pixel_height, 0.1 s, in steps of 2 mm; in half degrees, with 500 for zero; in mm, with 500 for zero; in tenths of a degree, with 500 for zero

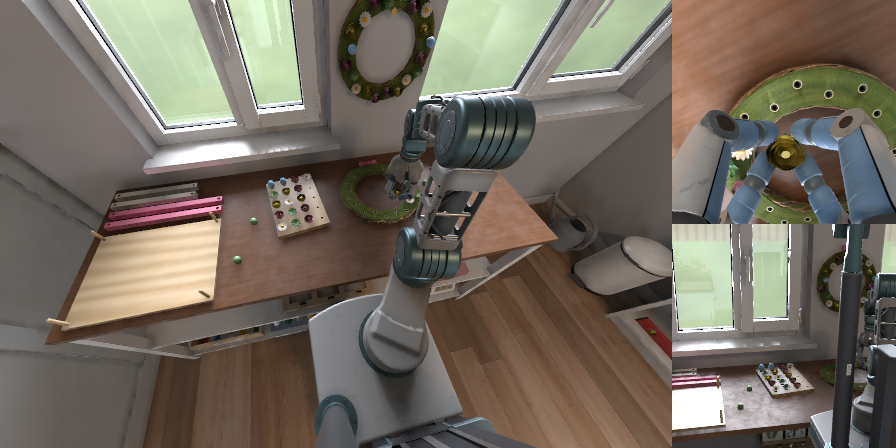R 218 590 541, 0 100 0, -55 0 84, 25, tips 0 -20 157, 22 0 157, 0 25 158, -23 0 157. Base. Camera 1490, 0 82 57, 100 0 0

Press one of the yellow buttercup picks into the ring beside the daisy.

R409194445500509500485t500523487i468500479m500464478r533500479 B500500500
